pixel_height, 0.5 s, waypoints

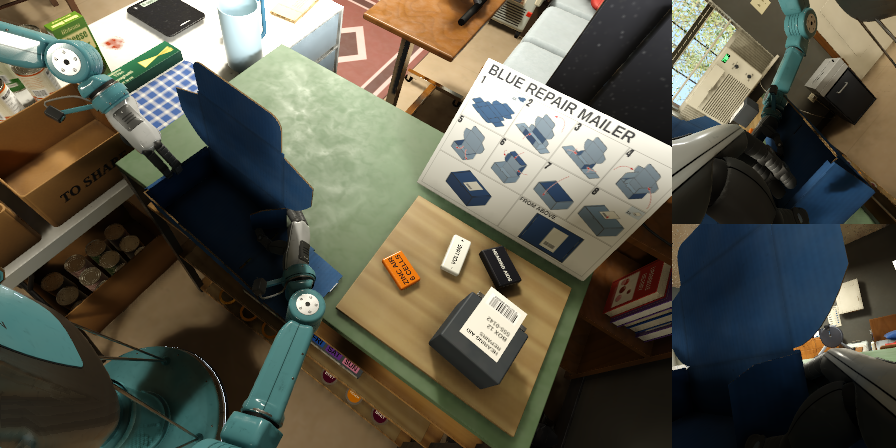R -77 704 402, -64 44 63, 50 -37 78, 45, tips 25 20 124, 21 80 126, 4 78 125. L -292 624 475, 20 98 0, -76 16 63, 22, tips 15 -29 124, 21 -65 125, 4 -66 125. Base. Camera 720, 8 86 50, 100 -9 0

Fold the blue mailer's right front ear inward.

R270223010500500499505t489494500i500499500m500500500 L187182098528498497514t500509500i500492500m500493500 B500500500
